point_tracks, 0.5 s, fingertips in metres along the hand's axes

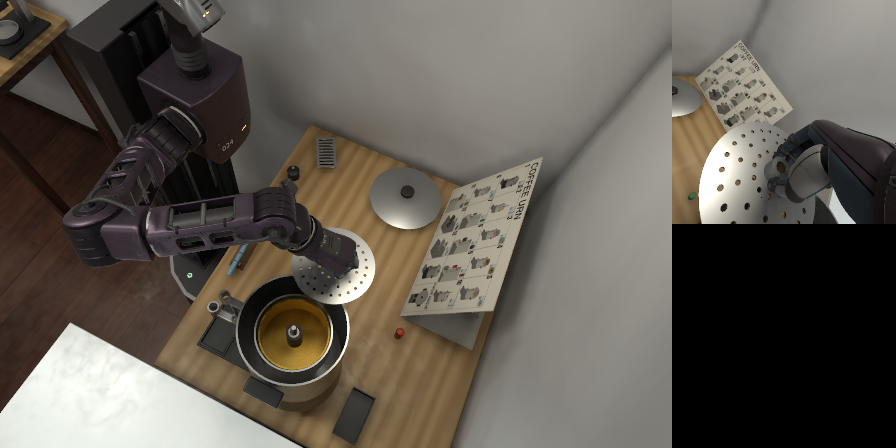R -1 68 840, -5 46 89, 99 13 -1, 15, tips 12 22 104, 21 51 106, 4 49 105, -9 36 47, -18 35 43. Base. Camera 1152, 5 -47 -88
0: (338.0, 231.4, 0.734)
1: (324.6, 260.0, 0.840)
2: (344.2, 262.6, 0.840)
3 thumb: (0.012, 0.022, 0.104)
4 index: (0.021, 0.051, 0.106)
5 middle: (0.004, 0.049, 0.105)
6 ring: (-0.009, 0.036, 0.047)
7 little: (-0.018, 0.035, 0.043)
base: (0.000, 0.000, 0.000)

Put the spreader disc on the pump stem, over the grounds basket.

0: (295.8, 292.5, 0.705)
1: (291.6, 313.9, 0.812)
2: (302.6, 318.6, 0.810)
3 thumb: (0.014, 0.041, 0.098)
4 index: (0.018, 0.039, 0.101)
5 middle: (0.004, 0.043, 0.102)
6 ring: (-0.009, 0.036, 0.046)
